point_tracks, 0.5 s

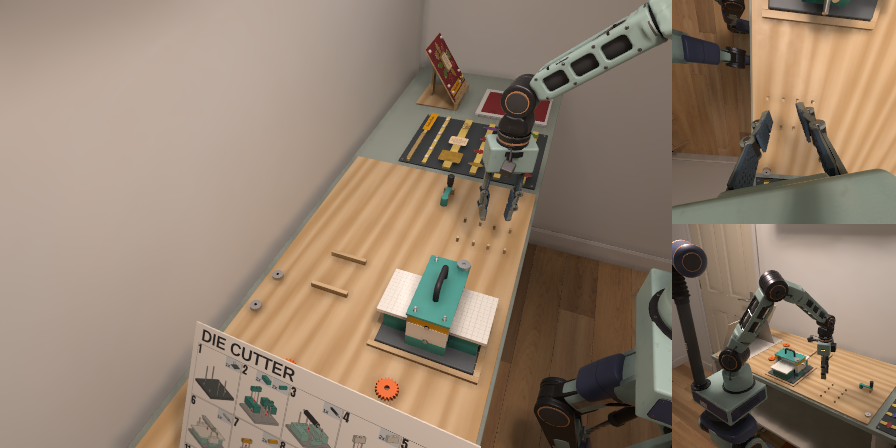R 366 -31 1084, 4 76 65, -100 -2 8, 44. Base. Camera 1657, -4 -76 -65
0: (505.4, 165.5, 1.006)
1: (509.5, 209.7, 1.081)
2: (480.8, 209.1, 1.086)
base: (0.000, 0.000, 0.000)

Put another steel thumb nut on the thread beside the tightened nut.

0: (517.2, 153.6, 1.087)
1: (518.3, 192.5, 1.171)
2: (495.3, 198.0, 1.158)
